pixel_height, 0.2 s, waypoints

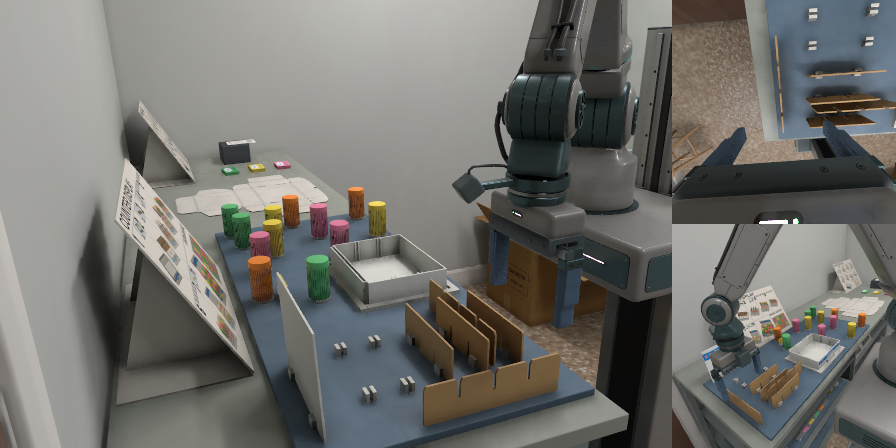R 219 307 605, -1 100 1, -33 -1 94, 110. Camera 467, -2 32 95, 100 5 0

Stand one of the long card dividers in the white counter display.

R535297157499500500500
